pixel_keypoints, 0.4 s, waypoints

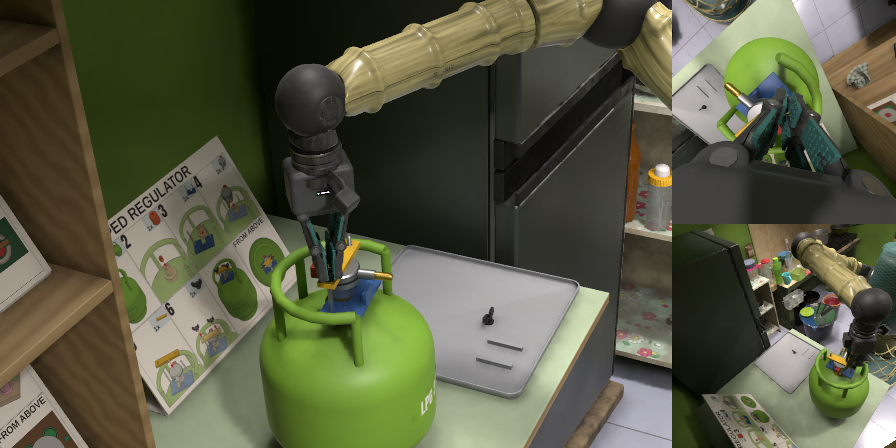R -12 46 1464, 8 84 53, -97 17 -14, 6. Camera 1167, -7 -85 -53

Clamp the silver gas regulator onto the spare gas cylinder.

R482433500497551499482552501
